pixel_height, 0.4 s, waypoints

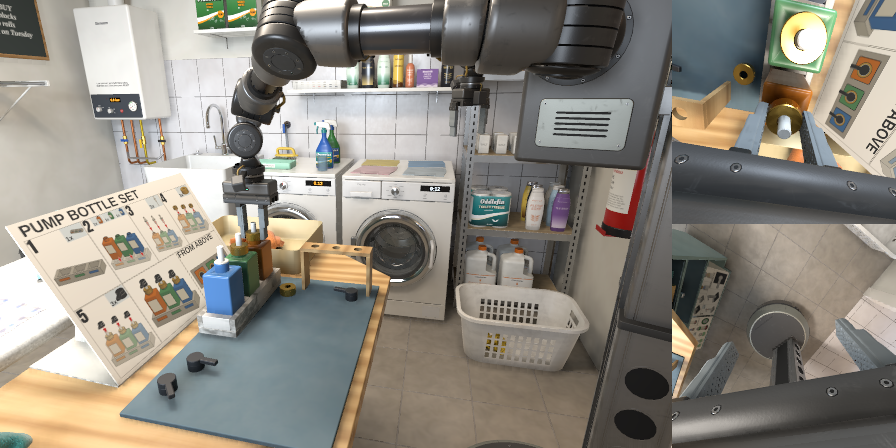R 394 122 1226, 1 100 0, 86 0 51, 110. L -189 302 848, 1 100 0, -96 1 26, 36. Base. Camera 453, 0 32 95, 100 1 0

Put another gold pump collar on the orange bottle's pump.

R467130331 L254233148501583498515 B500500500
